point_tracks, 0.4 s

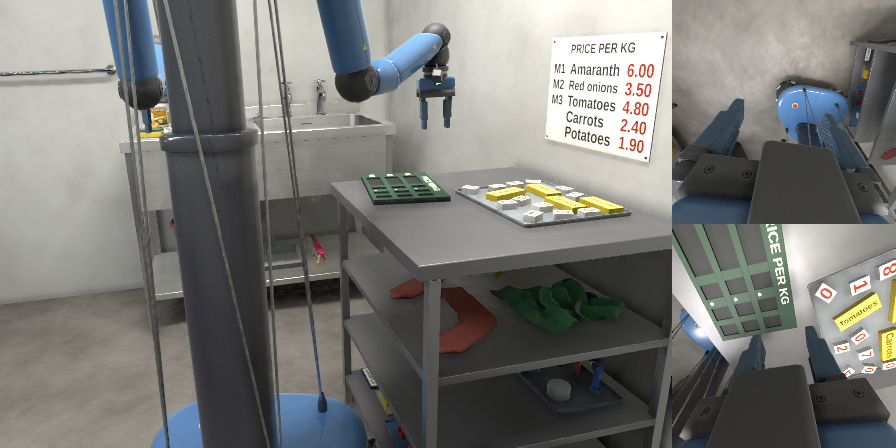R 272 -274 1493, 6 95 30, 100 -7 4, 51. L -501 -282 1610, 3 95 30, 100 -2 -6, 94. Base. Camera 1216, -3 -95 -30
0: (434.4, 77.5, 1.456)
1: (421.6, 123.7, 1.491)
2: (447.5, 122.0, 1.494)
10: (159.8, 85.3, 1.574)
11: (184.1, 126.7, 1.606)
12: (146.2, 127.8, 1.613)
base: (0.000, 0.000, 0.000)

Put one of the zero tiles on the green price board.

0: (474.7, 79.4, 1.387)
1: (461.2, 128.0, 1.421)
2: (488.0, 125.6, 1.426)
10: (159.9, 85.3, 1.574)
11: (184.1, 126.7, 1.606)
12: (146.2, 127.7, 1.613)
